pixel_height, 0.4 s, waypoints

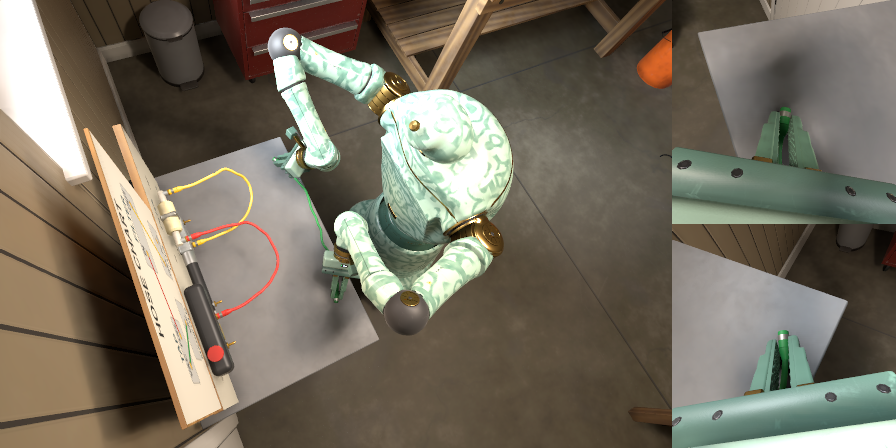R -29 1119 635, -59 75 30, 45 0 89, 12. L 150 1119 226, -8 73 -68, -99 0 12, 12. Base. Camera 1134, 12 93 36, 99 -13 0

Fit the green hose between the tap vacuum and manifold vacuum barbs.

R281157072493486500488 L337284082502515502488 B500500500
